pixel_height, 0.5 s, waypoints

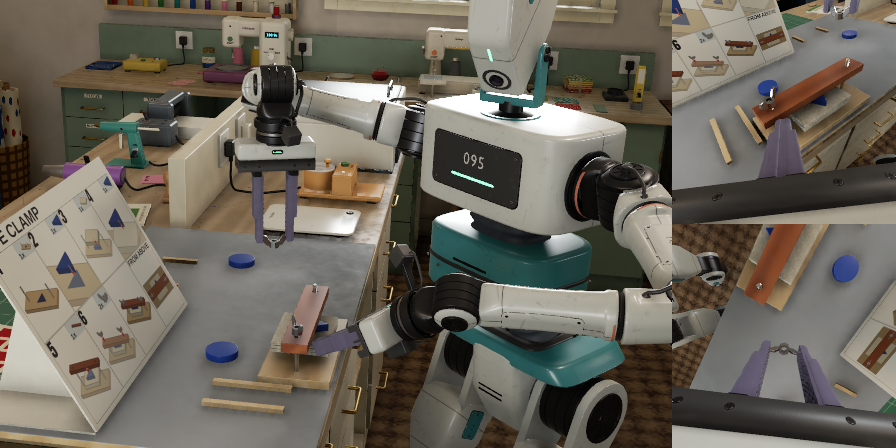R -88 556 1488, 0 100 0, -97 0 -23, 40. L 2 637 1238, -67 53 52, 61 0 79, 0. Base. Camera 732, 1 34 94, 100 -3 0

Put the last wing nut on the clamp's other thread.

R313253171499454499490 L323345095 B500500500
